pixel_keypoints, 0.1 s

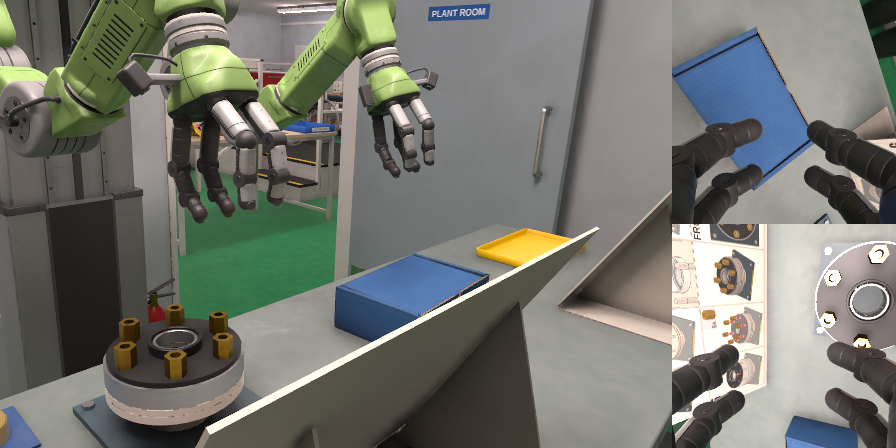R -101 -24 533, 22 97 4, -74 14 66, 60, tips 19 -38 147, 18 38 147, -18 38 147, -18 -38 147. L 118 -97 834, 28 96 -1, 30 -10 -95, 30, tips 18 23 146, 18 -23 147, -18 -23 147, -18 23 147. Base. Camera 1269, 5 -96 -27

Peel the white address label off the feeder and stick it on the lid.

R372289499427452496375473502t500501500i500500500m500501500r500499500 L552299499581403502568412497t500499500i500500500m500500500r500500500 B503443493
